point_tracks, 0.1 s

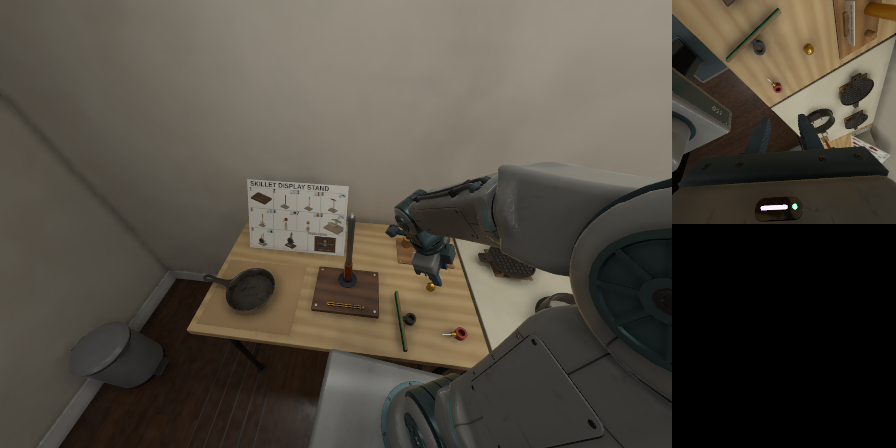R 263 125 567, 47 66 59, 50 -75 44, 40. Base. Camera 792, 0 -70 -71
0: (428.3, 243.5, 0.496)
1: (435.3, 282.5, 0.553)
2: (442.2, 262.6, 0.580)
base: (0.000, 0.000, 0.000)

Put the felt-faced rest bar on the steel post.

0: (433.7, 244.8, 0.518)
1: (433.7, 284.6, 0.574)
2: (445.9, 268.4, 0.595)
